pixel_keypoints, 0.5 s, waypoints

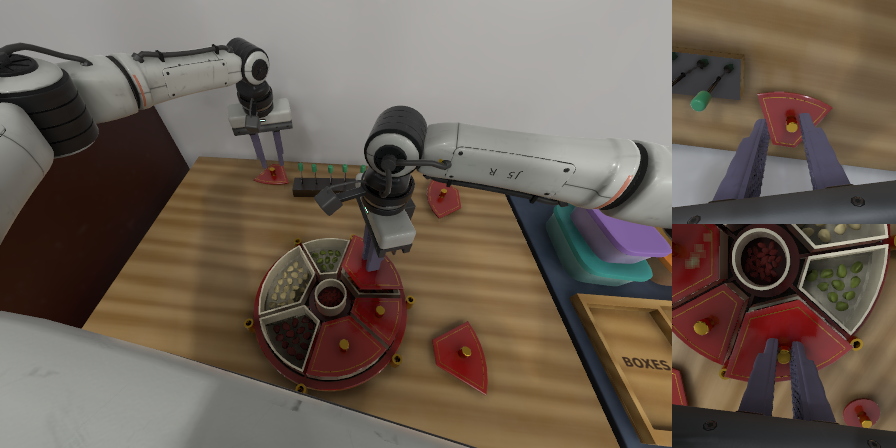R 67 68 491, 0 62 78, -22 -77 60, 15. L -171 -170 688, -4 47 88, -97 19 -15, 34. Base. Head 14 52. Camera 1275, 0 -62 -78

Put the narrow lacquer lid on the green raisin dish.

R542493500536561504532542495 L424351546423405539443399541 B500500500
